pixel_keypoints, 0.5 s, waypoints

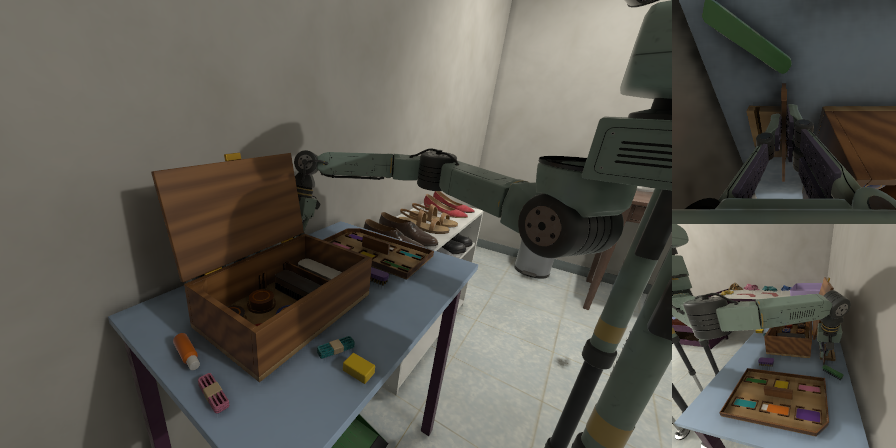R -133 60 953, -20 97 15, 78 25 -57, 5. Base. Camera 456, 3 -93 -36

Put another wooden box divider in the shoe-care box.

R463454493454512491457514496
